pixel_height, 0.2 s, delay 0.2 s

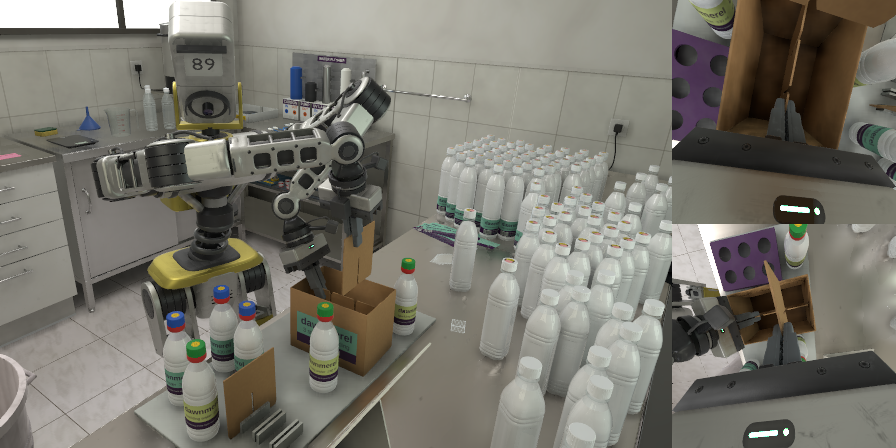R 49 402 898, 14 97 22, 84 0 -55, 2. L -14 563 961, 39 88 -26, -54 -1 -84, 2. Base. Camera 687, 1 38 92, 100 -3 0

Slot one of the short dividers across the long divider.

R353241279500500500499 L321292124500500500498 B500500500
